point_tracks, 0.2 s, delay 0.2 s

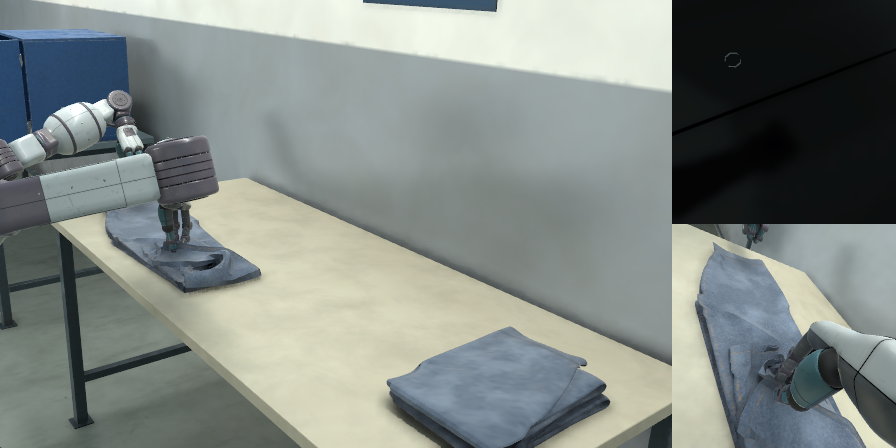R -427 50 1928, -3 94 33, 17 -32 93, 5, tips 22 44 154, 29 67 155, 6 72 155. L -660 -149 2340, 3 97 22, -60 -16 78, 50, tips 22 -23 154, 30 -93 155, 6 -93 155. Base. Camera 733, 3 -95 -32
0: (172.4, 198.7, 1.888)
1: (172.8, 243.4, 1.916)
2: (176.3, 240.2, 1.940)
3: (0.022, 0.044, 0.154)
4: (0.029, 0.067, 0.155)
5: (0.006, 0.072, 0.155)
10: (127.3, 139.6, 2.313)
11: (126.7, 175.5, 2.368)
12: (134.9, 178.0, 2.313)
13: (0.022, -0.023, 0.154)
14: (0.030, -0.093, 0.155)
15: (0.006, -0.093, 0.155)
base: (0.000, 0.000, 0.000)

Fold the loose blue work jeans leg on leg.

0: (174.4, 185.8, 1.885)
1: (174.6, 230.5, 1.914)
2: (178.0, 228.2, 1.932)
3: (0.022, 0.053, 0.153)
4: (0.029, 0.060, 0.154)
5: (0.006, 0.064, 0.155)
10: (127.2, 139.5, 2.313)
11: (126.7, 175.5, 2.367)
12: (134.8, 177.9, 2.313)
